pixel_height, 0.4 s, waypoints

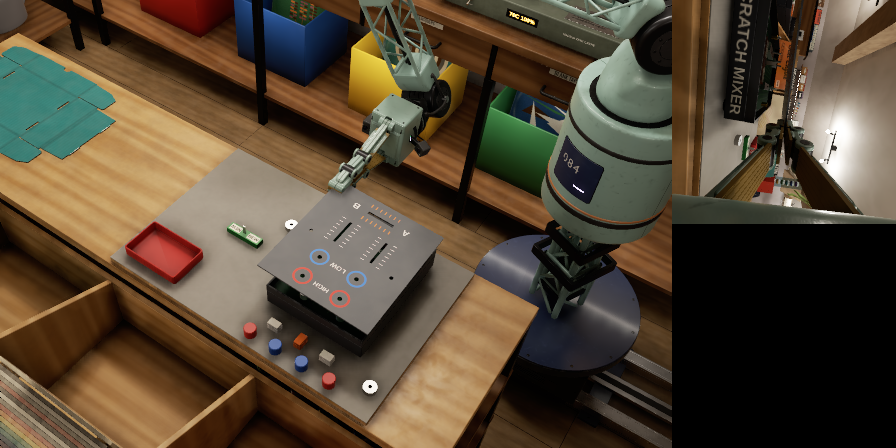R 47 1034 1016, -57 -1 -82, 4 -100 -1, 2. Base. Camera 1154, 3 75 66, 100 -4 0

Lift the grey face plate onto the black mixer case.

R321198111496501496498 B500500500
